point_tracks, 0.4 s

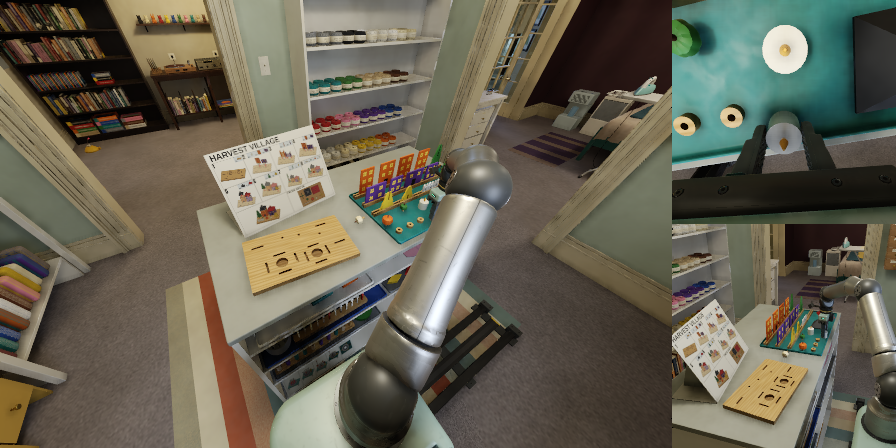R 385 -36 857, 0 72 69, 91 -29 31, 37. Base. Head -29 44. Camera 600, 0 -72 -69
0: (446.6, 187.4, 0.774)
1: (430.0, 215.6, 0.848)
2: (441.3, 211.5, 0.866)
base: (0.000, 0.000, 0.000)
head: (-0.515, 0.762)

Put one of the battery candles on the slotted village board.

0: (447.8, 183.8, 0.764)
1: (432.1, 212.2, 0.840)
2: (441.1, 209.0, 0.853)
